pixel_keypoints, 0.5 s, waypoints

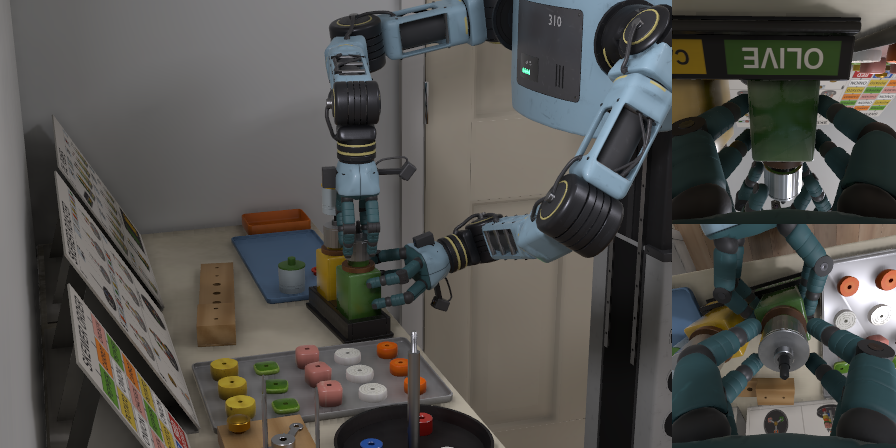R 33 29 1746, 1 95 30, 12 29 -95, 38, tips 19 -27 131, 19 27 130, -19 27 131, -19 -27 131. L 52 98 1774, -90 34 -26, 36 27 -89, 49, tips 19 32 130, 19 -33 131, -19 -33 131, -19 32 131. Base. Camera 1521, -2 -95 -30

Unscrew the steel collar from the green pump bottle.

R520415500539522491503531509t501500500i500500500m500500500 L598552500538599504525582496t500475493i500541483m500541483r500460484
